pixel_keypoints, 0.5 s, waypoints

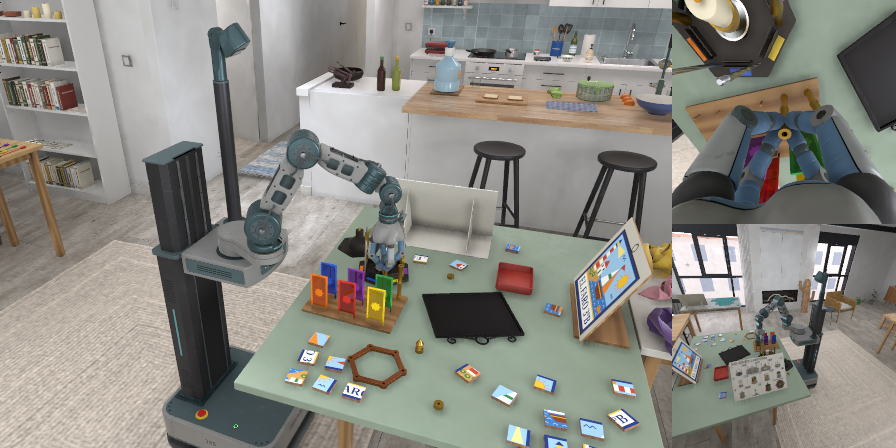R 163 130 1658, 0 89 45, 16 45 -88, 9, tips 0 -13 157, 14 0 157, 0 15 157, -14 0 157. Base. Camera 1801, 0 -89 -45

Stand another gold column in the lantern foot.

R550495493548543490550547495t500514492i478500487m500478487r522500487 B500500500
